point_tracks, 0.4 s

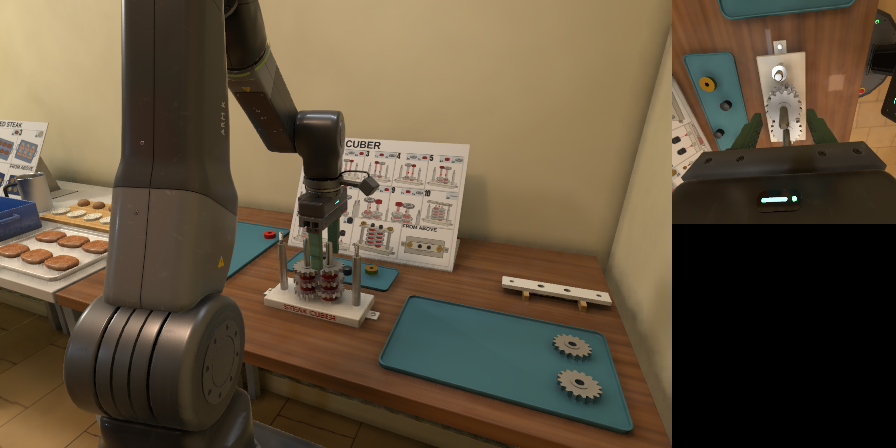R -20 57 751, 1 93 37, -39 35 -85, 64. Base. Camera 443, -1 -93 -37
0: (323.0, 192.2, 0.707)
1: (333.3, 244.8, 0.787)
2: (314.9, 263.2, 0.716)
base: (0.000, 0.000, 0.000)

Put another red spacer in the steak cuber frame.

0: (277.3, 181.2, 0.737)
1: (289.2, 234.7, 0.809)
2: (272.2, 247.6, 0.753)
